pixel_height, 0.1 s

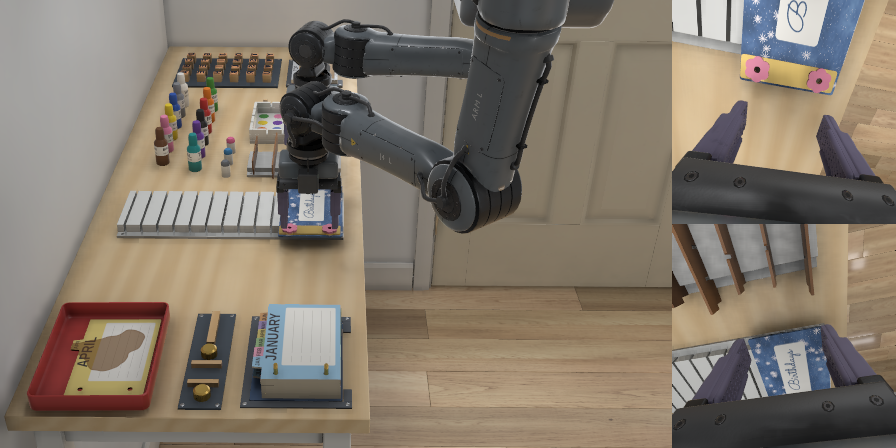R -39 781 1490, 0 100 -4, 100 0 -1, 75. L -40 796 1274, 0 100 3, 100 0 -1, 75. Base. Camera 872, 0 54 84, 100 -1 0

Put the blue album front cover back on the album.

R312154083 L309221067 B500500500
